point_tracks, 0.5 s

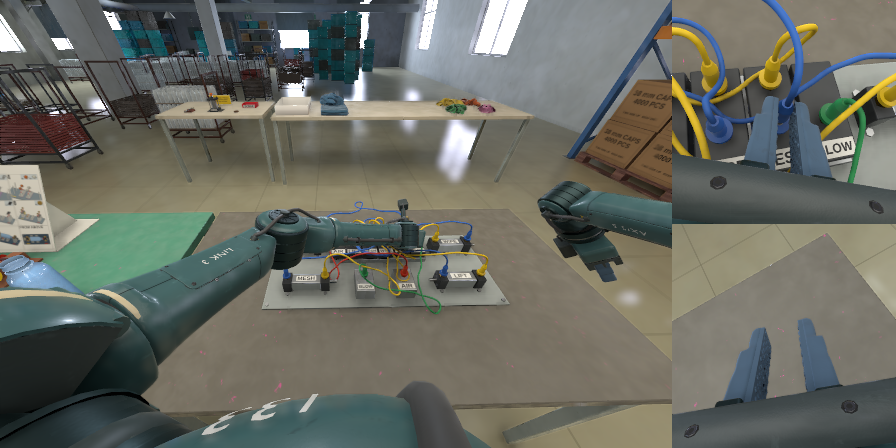R 577 100 485, 67 69 27, -30 60 -74, 24. L 216 35 735, 25 4 97, 95 21 -25, 11. Base. Head 19 39. Camera 586, 0 -78 -63
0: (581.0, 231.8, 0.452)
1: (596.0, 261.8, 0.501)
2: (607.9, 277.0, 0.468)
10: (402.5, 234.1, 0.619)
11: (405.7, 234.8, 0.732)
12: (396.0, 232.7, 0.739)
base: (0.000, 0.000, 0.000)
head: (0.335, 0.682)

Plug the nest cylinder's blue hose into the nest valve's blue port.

0: (580.8, 231.8, 0.452)
1: (596.0, 261.7, 0.501)
2: (607.8, 277.0, 0.469)
10: (401.5, 238.0, 0.628)
11: (403.1, 237.7, 0.742)
12: (396.9, 236.4, 0.747)
